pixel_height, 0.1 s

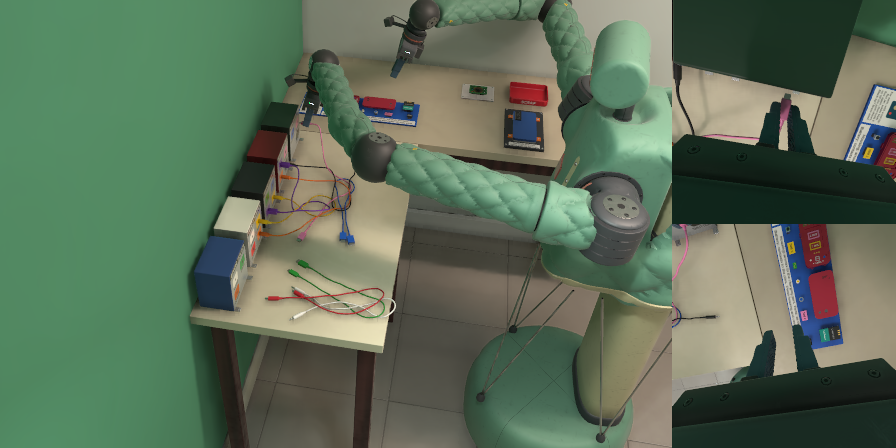R 193 1165 1945, -34 94 6, 18 0 98, 23. L -76 1275 1835, -25 97 5, 18 0 98, 11. Base. Camera 1366, 1 68 73, 100 -1 0

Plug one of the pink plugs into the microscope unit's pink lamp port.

R394070202500500500500 L305120091500500500489 B500500500
